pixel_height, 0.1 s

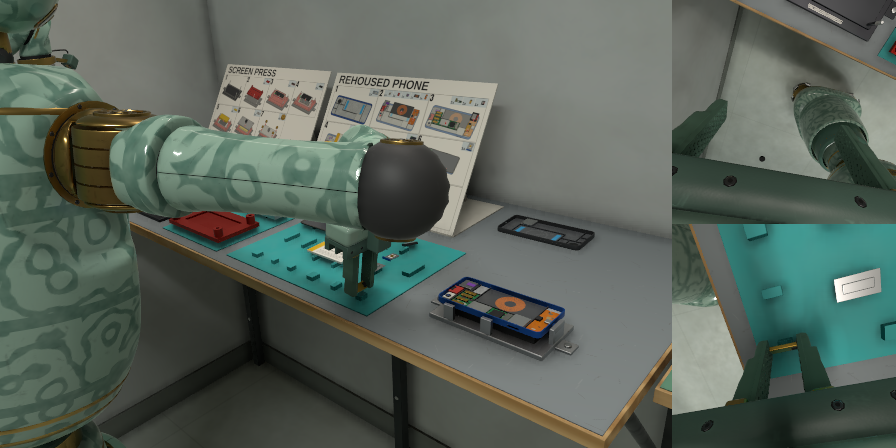R 6 436 811, -10 99 9, 71 1 70, 26. L -599 251 1197, 0 100 0, 82 0 -57, 110. Base. Camera 463, -3 38 92, 100 7 0

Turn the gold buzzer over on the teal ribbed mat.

R358282026476499476497 L054132212500500500500
